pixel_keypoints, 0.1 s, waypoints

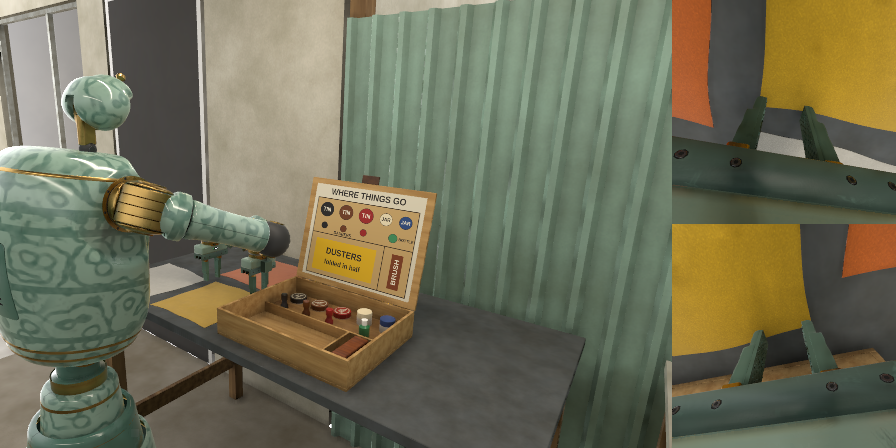R -252 220 1442, -4 97 23, 59 -17 79, 39. L -442 184 1572, -4 97 24, -58 17 -80, 38. Base. Camera 599, 4 -97 -23

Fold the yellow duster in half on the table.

R423551503417608504430600503 L375532502 B500500500
